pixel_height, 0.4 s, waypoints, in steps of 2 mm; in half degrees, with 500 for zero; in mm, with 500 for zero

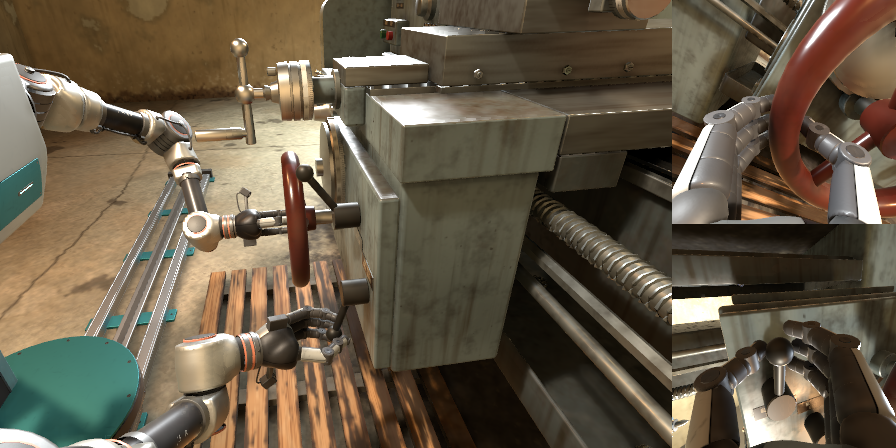R -16 529 557, 86 21 47, -48 0 88, 24, tips 0 -27 145, 23 8 144, 0 15 147, -23 9 144. L -117 486 915, 99 -1 16, 14 -49 -86, 23, tips 0 24 145, 23 -15 147, 0 -18 147, -23 -16 147. Camera 989, -1 48 88, 100 2 0

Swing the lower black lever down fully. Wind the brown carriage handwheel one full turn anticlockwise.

R332332230496499498528t500490501i500522502m500518500r500520502 L296249224433500490485t500478491i500514495m500515494r500515494
